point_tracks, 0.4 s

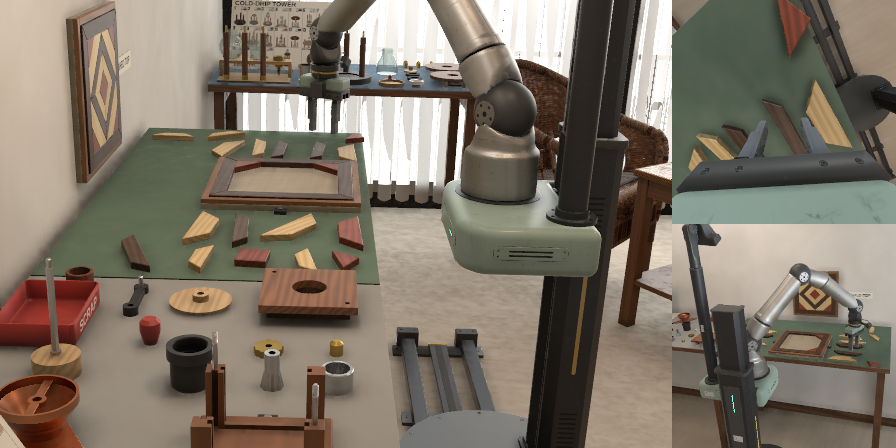R -30 -231 2210, -3 94 33, 89 18 -41, 47. Base. Camera 569, 3 -94 -33
0: (324.0, 75.8, 2.170)
1: (310.1, 124.1, 2.224)
2: (335.1, 127.8, 2.197)
base: (0.000, 0.000, 0.000)

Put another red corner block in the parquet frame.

0: (349.3, 74.2, 2.247)
1: (335.0, 121.3, 2.297)
2: (360.7, 124.1, 2.276)
